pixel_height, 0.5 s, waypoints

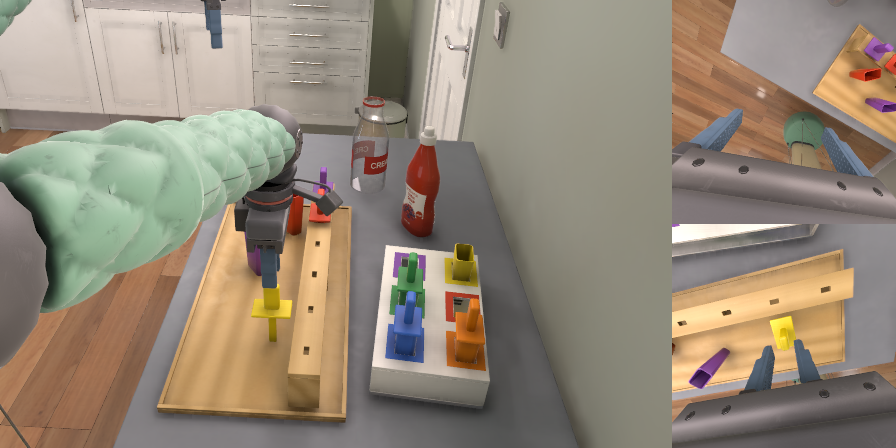R -73 543 679, 0 100 0, -3 0 -100, 29. L -229 359 1199, 0 100 0, 25 0 -97, 110. Camera 690, 2 56 83, 100 -4 0

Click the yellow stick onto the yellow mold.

R271297097501500501500 L213032331
